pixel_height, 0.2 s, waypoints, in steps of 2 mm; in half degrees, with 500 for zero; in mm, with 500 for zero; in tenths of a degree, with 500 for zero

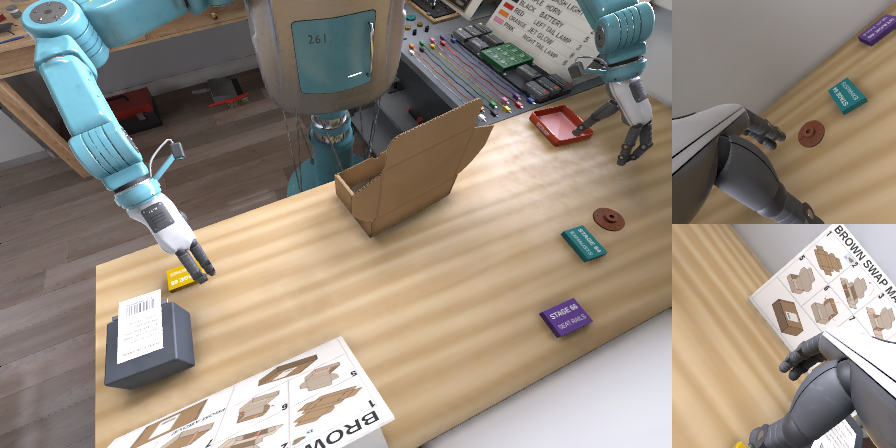R -280 507 265, 0 100 0, 59 0 -81, 70, tips 15 4 124, 21 89 126, 4 89 125. L 564 506 520, 1 100 -1, -52 1 86, 95, tips 15 8 124, 21 -102 125, 4 -101 125. Base. Camera 1369, -4 84 54, 100 4 0

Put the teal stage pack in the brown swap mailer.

R197255431500500500501t500500500i500500500 L600143432500500500499t500500500i500499500m500500500 B530523440
